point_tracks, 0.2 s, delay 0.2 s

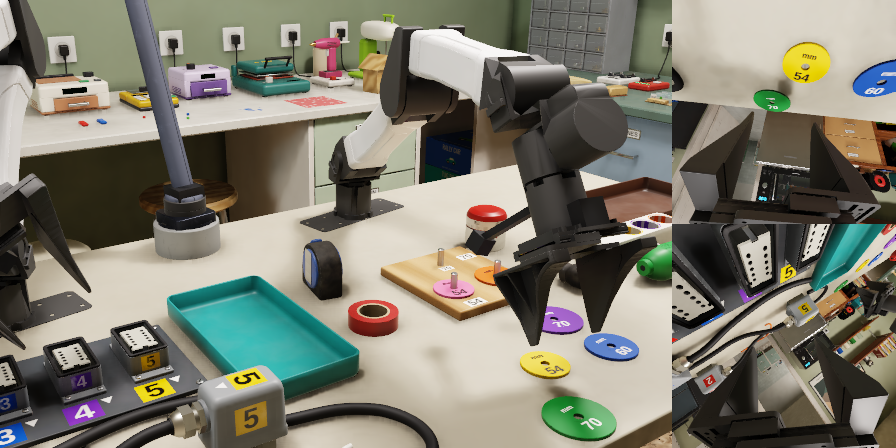R -272 82 693, 76 63 -16, 62 -63 46, 75. L 233 106 749, 20 96 -20, 93 -12 36, 75. Camera 422, 0 -94 -34
0: (-36.9, 229.5, 0.713)
1: (6.9, 344.8, 0.671)
2: (87.6, 276.1, 0.715)
10: (532.2, 214.9, 0.774)
11: (599.0, 319.1, 0.766)
12: (523.7, 334.7, 0.732)

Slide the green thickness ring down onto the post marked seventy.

10: (536.9, 260.9, 0.755)
11: (613.4, 367.3, 0.733)
12: (532.9, 385.0, 0.703)
